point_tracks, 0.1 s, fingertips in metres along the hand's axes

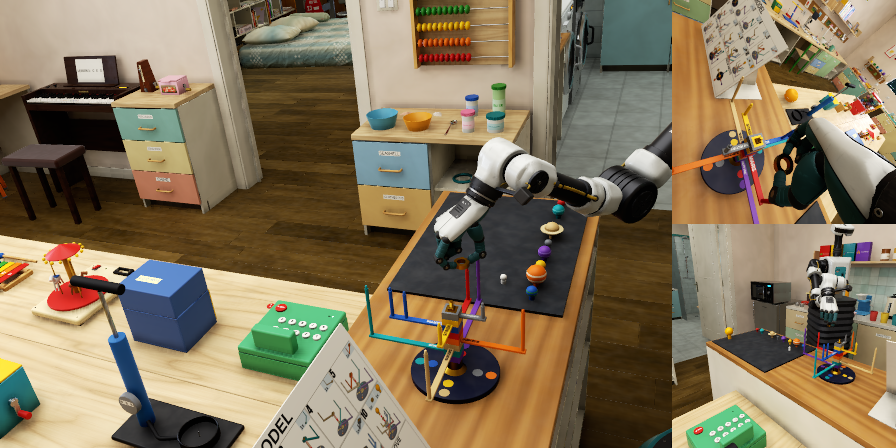R 241 84 1220, 13 87 47, -95 25 -21, 16, tips 17 22 107, 18 61 108, 6 45 65, -10 42 58, -22 41 53. Base. Camera 894, -13 -88 -46
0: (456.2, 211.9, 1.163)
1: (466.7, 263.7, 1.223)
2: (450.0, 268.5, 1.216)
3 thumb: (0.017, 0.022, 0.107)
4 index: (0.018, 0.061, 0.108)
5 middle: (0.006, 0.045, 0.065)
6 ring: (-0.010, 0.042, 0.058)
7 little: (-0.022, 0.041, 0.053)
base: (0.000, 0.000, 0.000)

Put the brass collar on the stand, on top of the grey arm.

0: (456.2, 211.5, 1.164)
1: (463.2, 264.4, 1.223)
2: (453.5, 267.2, 1.218)
3 thumb: (0.017, 0.024, 0.105)
4 index: (0.019, 0.056, 0.106)
6 ring: (-0.010, 0.042, 0.057)
7 little: (-0.021, 0.041, 0.053)
base: (0.004, 0.005, 0.028)
